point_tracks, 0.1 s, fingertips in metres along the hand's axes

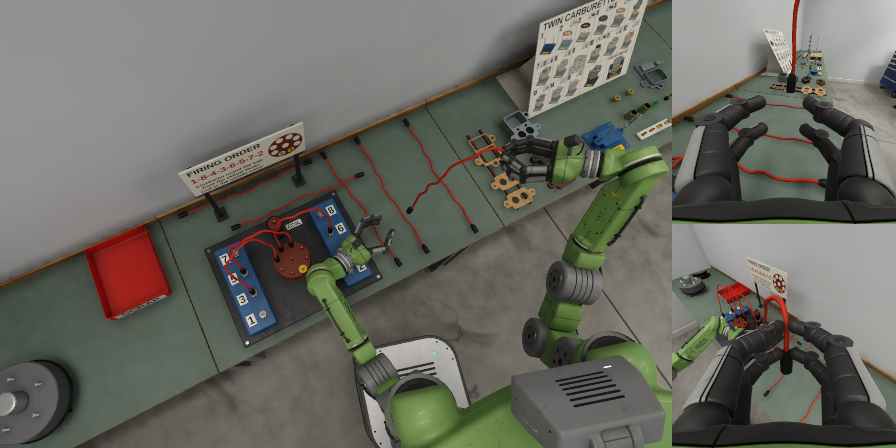R 398 -152 942, -88 -15 46, 32 -90 31, 2, tips 18 -6 148, 18 12 148, -18 14 146, -18 -9 146. L 144 12 1236, 74 -59 32, 66 71 -23, 40, tips 19 28 146, 18 -28 146, -18 -28 147, -18 28 147. Base. Camera 1354, 3 -32 -95
0: (565.5, 161.6, 0.887)
1: (505.8, 161.4, 0.938)
2: (507.6, 153.3, 0.945)
3 thumb: (0.018, -0.006, 0.148)
4 index: (0.018, 0.012, 0.148)
5 middle: (-0.018, 0.014, 0.146)
6 ring: (-0.018, -0.009, 0.146)
10: (353.5, 251.1, 1.198)
11: (389.1, 234.1, 1.229)
12: (375.4, 219.9, 1.243)
13 thumb: (0.019, 0.028, 0.146)
14 index: (0.018, -0.028, 0.146)
15 middle: (-0.018, -0.028, 0.147)
16 ring: (-0.018, 0.028, 0.147)
base: (0.000, 0.000, 0.000)

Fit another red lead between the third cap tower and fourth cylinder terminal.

0: (565.5, 161.6, 0.887)
1: (505.9, 161.0, 0.939)
2: (507.5, 153.7, 0.945)
3 thumb: (0.019, 0.020, 0.132)
4 index: (0.018, -0.024, 0.127)
5 middle: (-0.018, -0.019, 0.128)
6 ring: (-0.018, 0.022, 0.127)
10: (355.9, 249.4, 1.197)
11: (391.5, 232.4, 1.227)
12: (377.8, 218.2, 1.240)
15 middle: (-0.018, -0.027, 0.147)
16 ring: (-0.018, 0.027, 0.147)
